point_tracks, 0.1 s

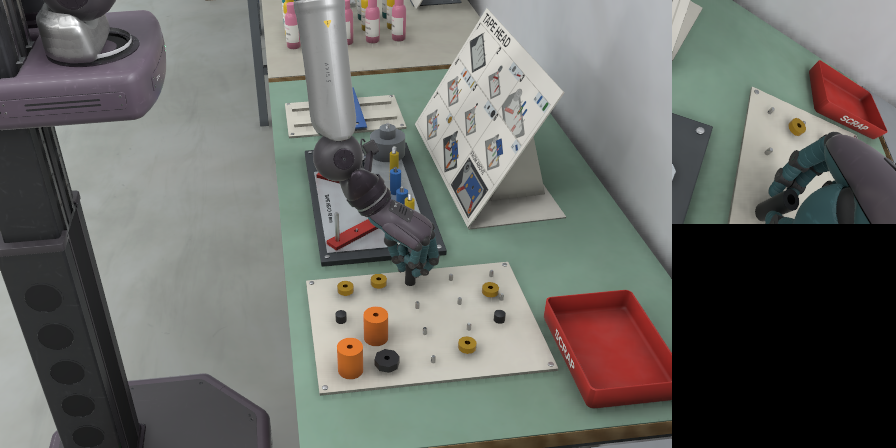R 124 71 1301, 4 82 57, 97 12 -23, 10, tips 15 35 124, 23 60 125, 6 59 124, -10 40 63, -21 39 56. Base. Camera 845, -3 -82 -57
0: (410.4, 205.3, 1.232)
1: (400.2, 264.1, 1.304)
2: (417.8, 266.4, 1.297)
3: (0.015, 0.035, 0.124)
4: (0.023, 0.060, 0.125)
5: (0.006, 0.059, 0.124)
6: (-0.010, 0.040, 0.063)
7: (-0.021, 0.039, 0.056)
base: (0.000, 0.000, 0.000)

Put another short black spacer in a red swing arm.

0: (409.6, 192.4, 1.224)
1: (402.2, 252.7, 1.295)
2: (414.2, 254.1, 1.290)
3: (0.016, 0.042, 0.121)
4: (0.023, 0.054, 0.124)
5: (0.006, 0.054, 0.123)
6: (-0.010, 0.041, 0.060)
7: (-0.020, 0.039, 0.054)
